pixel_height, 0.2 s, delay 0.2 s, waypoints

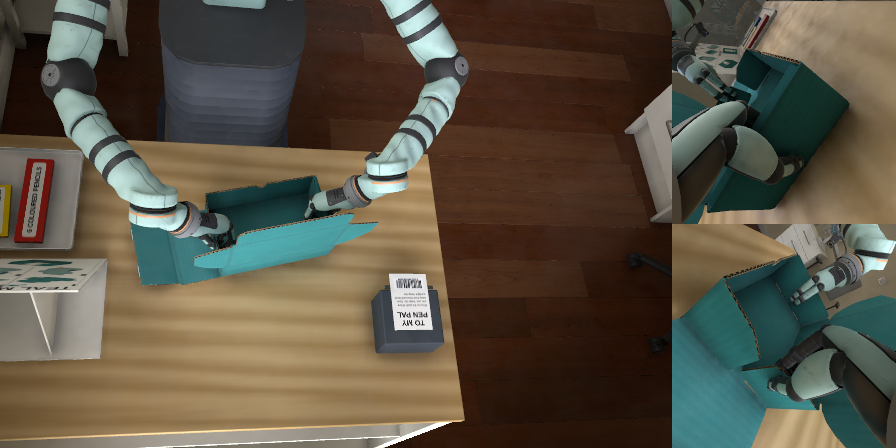R -6 1167 481, 11 98 -19, 96 -5 28, 0, tips 12 34 104, 17 43 105, 3 44 105. L 201 1195 569, -1 99 -12, 99 3 14, 4, tips 14 -29 103, 17 -46 105, 5 -45 103. Base. Camera 1221, 18 89 42, 98 -19 0

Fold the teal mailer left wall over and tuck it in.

R216243046501500501500t504529484i499482490m501492496 L319218024500500500496t501484494i500512495m500504498 B500500500
